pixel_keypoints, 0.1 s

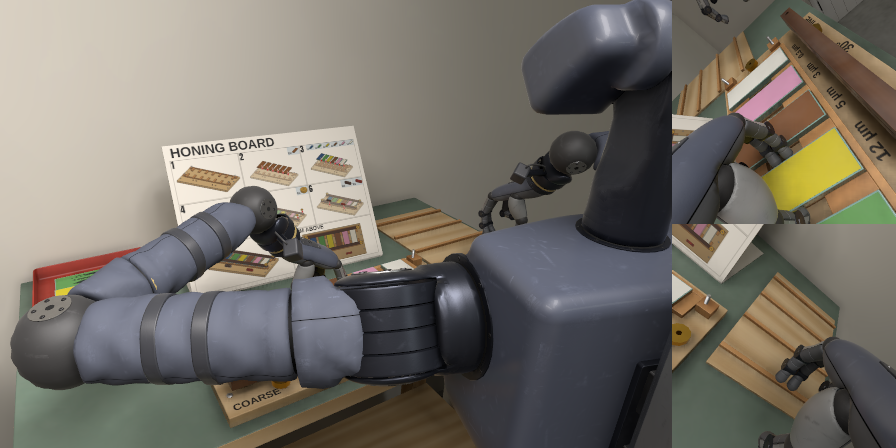R 333 22 968, -1 91 41, -50 -36 79, 50, tips 14 14 124, 23 79 125, 6 79 125, -10 40 66, -21 39 60. L -29 139 844, -1 90 43, -87 20 -45, 50, tips 15 -14 124, 23 -79 125, 6 -78 125, -10 -43 56, -22 -42 51. Base. Camera 496, 1 -91 -41

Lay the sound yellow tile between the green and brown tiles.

R672431500676524503651506498t500500500i500500501m500501500r500500500l500500500 L482519496464619494501601497t500500500i500500500m500499500r500501500l501500500 B500500500
